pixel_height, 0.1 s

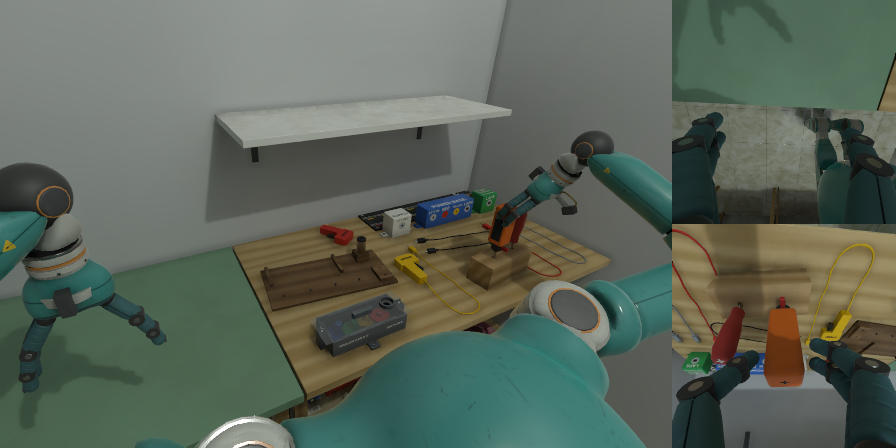R 455 408 811, -29 86 42, -82 0 -57, 55, tips 0 -36 145, 12 36 147, -12 36 146. L -318 396 347, 0 100 0, 89 0 46, 126, tips 0 75 145, 12 -74 147, -12 -74 147. Base. Camera 617, 1 48 88, 100 -2 0

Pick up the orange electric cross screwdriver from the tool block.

R505220187500500500503t500498500i500502500m500501500 L097353221 B500500500
